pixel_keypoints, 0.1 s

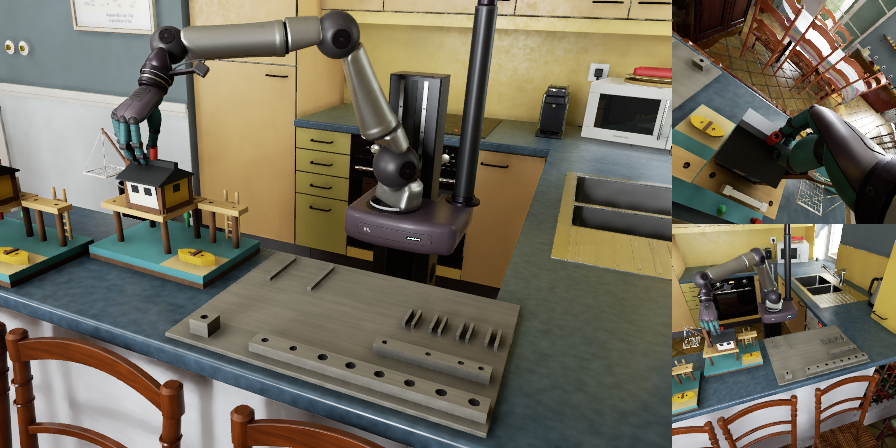R -382 -134 1079, -3 93 37, -42 32 -85, 9, tips 15 35 125, 24 58 126, 7 59 125, -10 40 66, -21 39 59. Base. Camera 496, 3 -93 -36

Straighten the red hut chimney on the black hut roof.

R304313502313401499306404506t502522492i498488496m499491495r500500497l501500497 B500500500
